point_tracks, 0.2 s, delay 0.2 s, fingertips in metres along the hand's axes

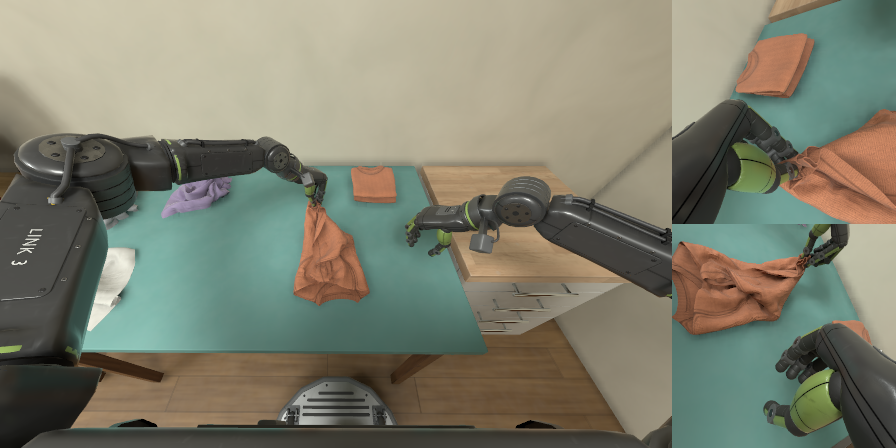R 210 54 544, 1 67 74, -76 -47 44, 34, tips 15 22 124, 21 71 126, 4 71 126, -13 72 122, -28 74 109. L -60 -69 688, 0 68 74, -71 52 -48, 0, tips 14 -39 125, 22 -53 127, 4 -54 126, -13 -47 122, -28 -49 109. Base. Head 0 48. Camera 1371, 0 -67 -74
0: (438.1, 209.9, 0.455)
1: (432.1, 251.2, 0.532)
2: (411.4, 239.7, 0.556)
3 thumb: (0.015, 0.022, 0.124)
4 index: (0.021, 0.071, 0.126)
5 middle: (0.004, 0.071, 0.126)
6 ring: (-0.013, 0.072, 0.122)
7 little: (-0.028, 0.074, 0.109)
10: (312.7, 166.8, 0.599)
11: (313.0, 202.0, 0.683)
12: (317.9, 198.9, 0.693)
13 thumb: (0.014, -0.039, 0.125)
14 index: (0.022, -0.053, 0.127)
15 middle: (0.004, -0.054, 0.126)
16 ring: (-0.013, -0.047, 0.122)
17 little: (-0.028, -0.049, 0.109)
base: (0.000, 0.000, 0.000)
head: (0.002, 0.836)

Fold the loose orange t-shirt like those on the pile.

0: (438.0, 209.9, 0.455)
1: (432.0, 251.2, 0.532)
2: (411.3, 239.7, 0.556)
3 thumb: (0.015, 0.023, 0.124)
10: (313.1, 172.6, 0.658)
11: (313.5, 204.5, 0.741)
12: (317.7, 201.4, 0.751)
13 thumb: (0.017, -0.061, 0.117)
14 index: (0.020, -0.040, 0.122)
15 middle: (0.004, -0.047, 0.123)
16 ring: (-0.013, -0.048, 0.122)
head: (0.005, 0.835)
